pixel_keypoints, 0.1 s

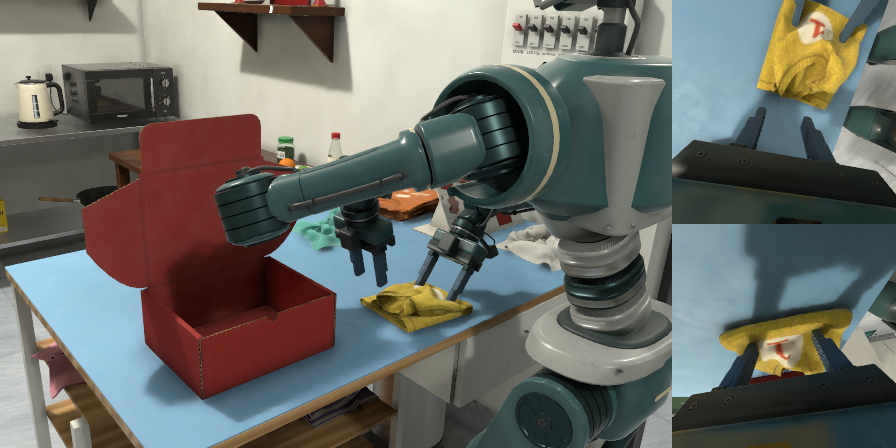R 202 137 1262, -48 87 -7, 62 28 -73, 75. L 64 94 1163, 15 86 49, 66 28 -70, 50. Base. Camera 570, 3 -94 -33

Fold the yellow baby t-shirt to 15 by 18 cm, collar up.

R625522500580586502616612499 L530502487551595485526575488 B500500500
